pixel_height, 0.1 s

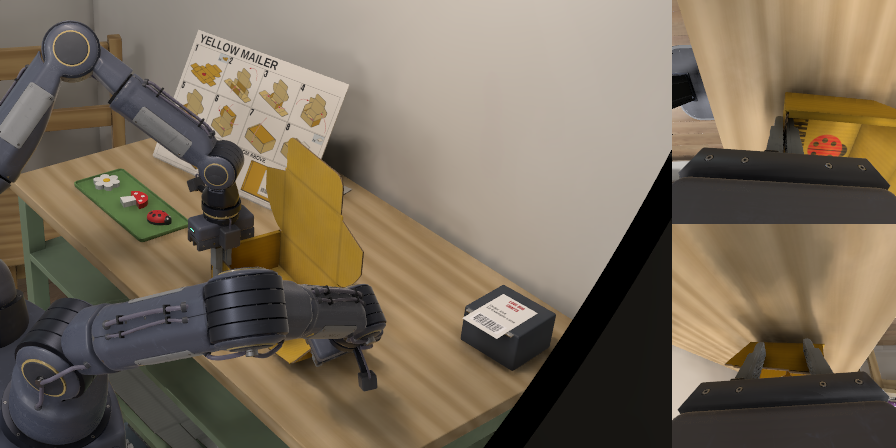R 71 1103 1431, -10 79 60, -89 20 -40, 54. L -139 1111 1661, 1 100 0, 85 -1 53, 3. Base. Camera 1161, 3 51 86, 100 -7 0

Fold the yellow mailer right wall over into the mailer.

R314334078500504492500 L220273046500499500497 B500500500
